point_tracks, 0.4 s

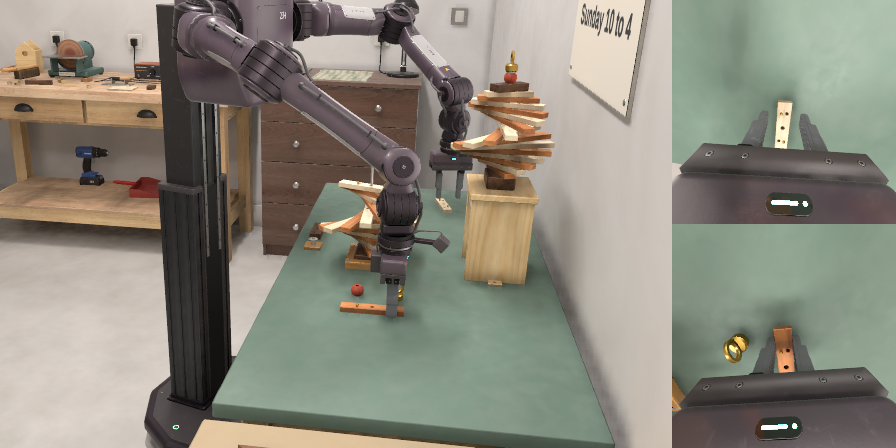R 109 162 1344, -3 94 34, -13 34 -93, 23. L 313 -85 1915, -2 94 35, -100 1 -9, 44. Base. Camera 627, 2 -94 -34
0: (394.3, 249.2, 1.302)
1: (391.6, 301.1, 1.364)
2: (390.3, 311.1, 1.324)
10: (450.8, 150.7, 1.873)
11: (436.0, 192.7, 1.912)
12: (458.5, 192.6, 1.918)
base: (0.000, 0.000, 0.000)

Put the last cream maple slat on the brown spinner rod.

0: (394.8, 230.1, 1.302)
1: (391.8, 285.3, 1.353)
2: (391.2, 289.7, 1.334)
10: (450.7, 150.7, 1.873)
11: (435.9, 192.7, 1.912)
12: (458.5, 192.5, 1.918)
